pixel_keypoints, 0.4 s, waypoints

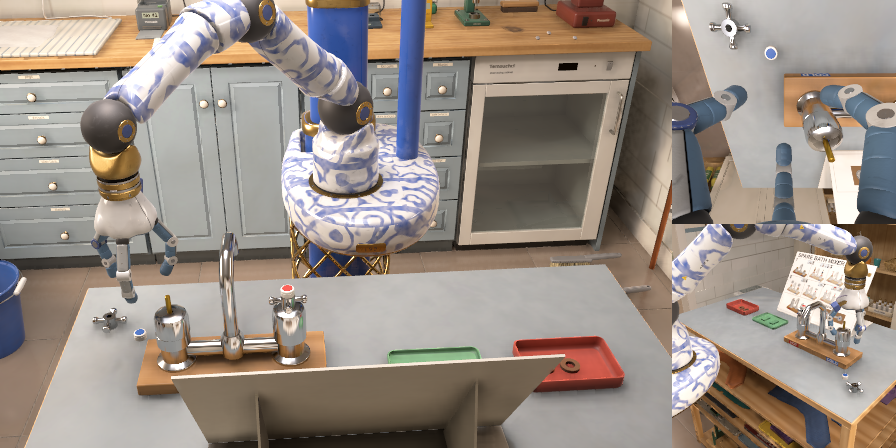R -311 83 1103, 1 87 50, 90 21 -39, 76, tips 0 -46 146, 40 23 147, -40 23 147. Base. Camera 1616, -1 -86 -51

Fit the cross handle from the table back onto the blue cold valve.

R260522598250600593295623594t500500500i500500500m500500500 B500500500
